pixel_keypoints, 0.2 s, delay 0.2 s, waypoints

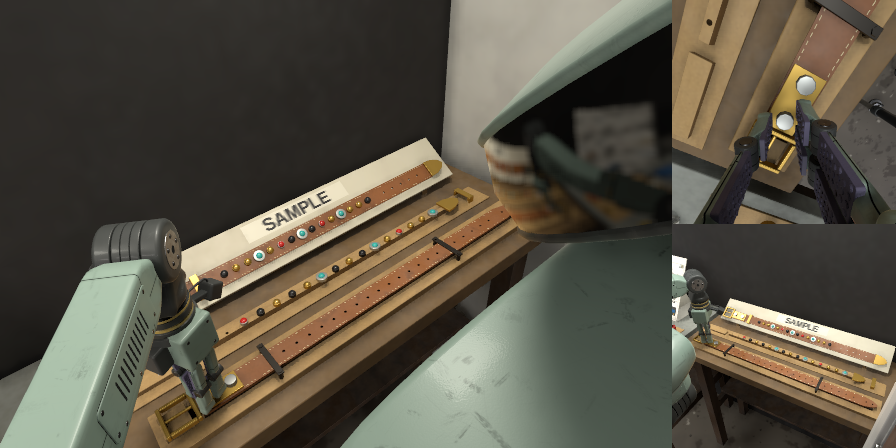R -185 225 618, 8 79 60, 90 20 -39, 22. Base. Camera 576, -8 -79 -60

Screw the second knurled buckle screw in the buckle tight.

R338659499349746487379742512 B500500500
